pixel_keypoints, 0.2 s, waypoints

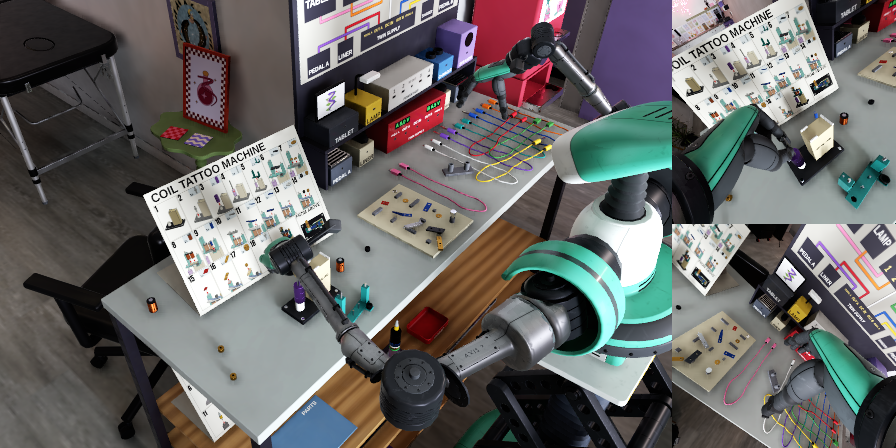R 364 -286 1500, 0 77 64, -85 -34 41, 96, tips 15 -12 123, 21 106 124, 4 106 125, -13 107 122, -28 104 102. L -84 102 1304, 22 59 78, 55 58 -60, 0, tips 15 -37 124, 16 -55 126, 6 -45 63, -10 -43 56, -22 -42 51. Base. Camera 1950, 0 -76 -65

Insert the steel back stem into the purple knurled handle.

R652259500 L444522500t501489496i502511495m500501500r500501500l500500500 B500500500
